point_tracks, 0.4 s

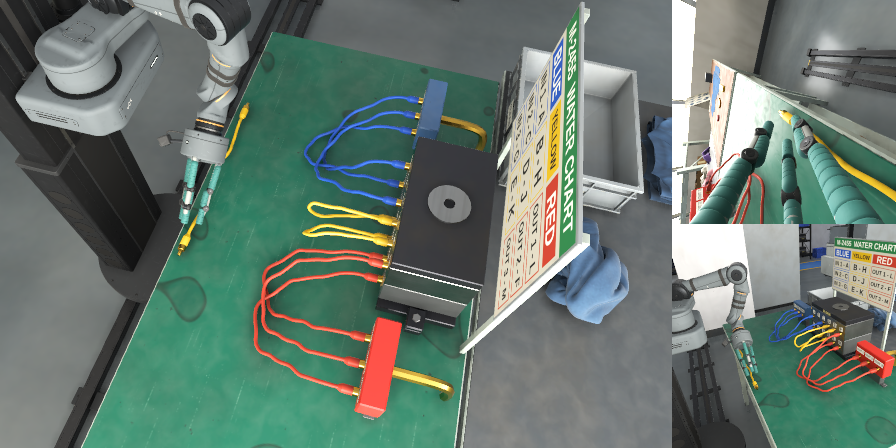R -342 -18 1158, -25 96 12, -78 -27 56, 33. Base. Camera 1081, 6 -48 -88
0: (199.6, 165.4, 1.144)
1: (195.8, 218.5, 1.143)
2: (181.8, 212.6, 1.173)
base: (0.000, 0.000, 0.000)

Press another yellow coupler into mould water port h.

0: (195.3, 181.9, 1.143)
1: (191.2, 235.1, 1.142)
2: (177.5, 228.7, 1.172)
